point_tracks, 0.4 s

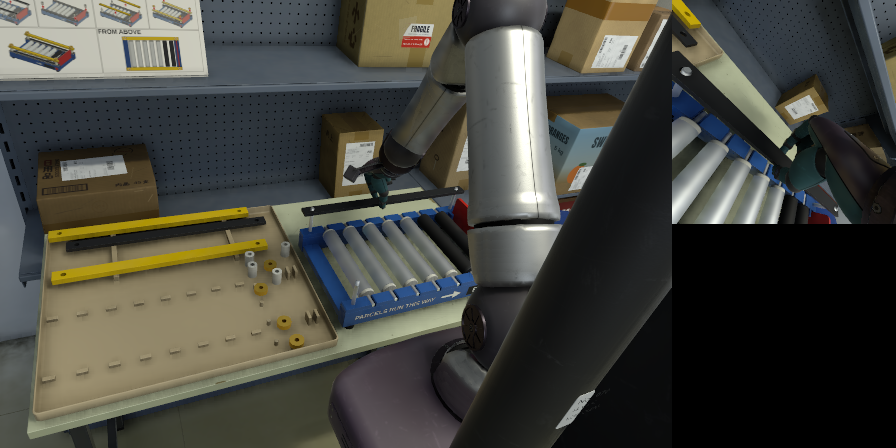R 97 -56 1092, 14 71 69, -39 -60 70, 9, tips 15 30 124, 15 62 125, 7 45 63, -10 42 56, -22 42 51. Base. Camera 710, 13 -80 -59
0: (372.9, 155.9, 1.010)
1: (380.4, 201.9, 1.082)
2: (374.7, 194.9, 1.102)
3: (0.015, 0.030, 0.124)
4: (0.015, 0.062, 0.125)
5: (0.007, 0.045, 0.063)
6: (-0.010, 0.042, 0.056)
7: (-0.022, 0.042, 0.051)
base: (0.000, 0.000, 0.000)

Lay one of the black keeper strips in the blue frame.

0: (372.7, 156.2, 1.010)
1: (379.4, 201.1, 1.086)
2: (375.5, 196.2, 1.100)
3: (0.019, 0.065, 0.108)
4: (0.022, 0.029, 0.108)
6: (-0.011, 0.042, 0.056)
7: (-0.021, 0.041, 0.051)
